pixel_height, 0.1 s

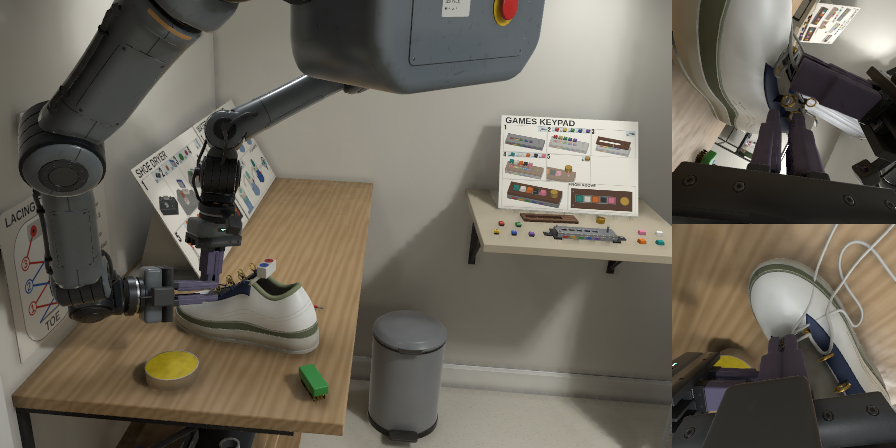R -226 549 1096, -11 98 -16, 75 19 64, 5. L -216 543 1043, 87 15 47, -2 -94 34, 12. Base. Camera 648, 1 36 93, 100 -3 0

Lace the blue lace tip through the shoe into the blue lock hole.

R210280099497505494498 L211290104 B500500500
